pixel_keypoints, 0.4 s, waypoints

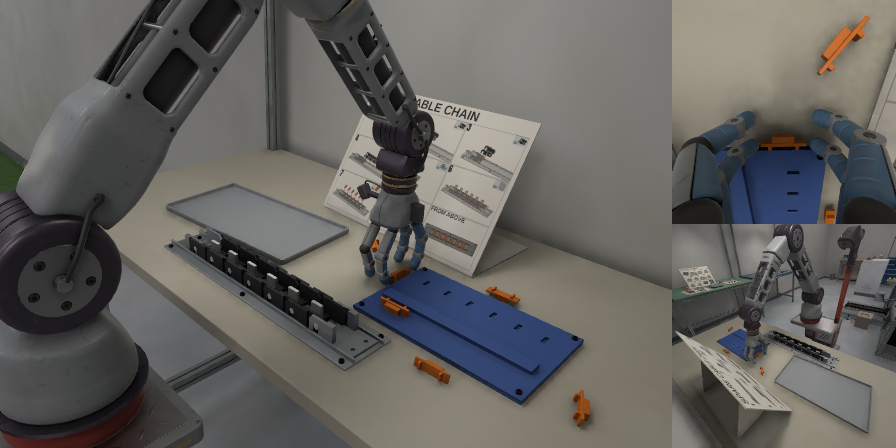R 102 76 991, -3 91 41, 71 -27 65, 62, tips 18 -39 146, 18 39 146, -18 39 147, -18 -39 147. Base. Camera 1341, 3 -91 -42

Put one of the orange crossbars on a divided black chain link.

R560471500545569509565554492t500515498i500480497m500480497r500520497 B500500500
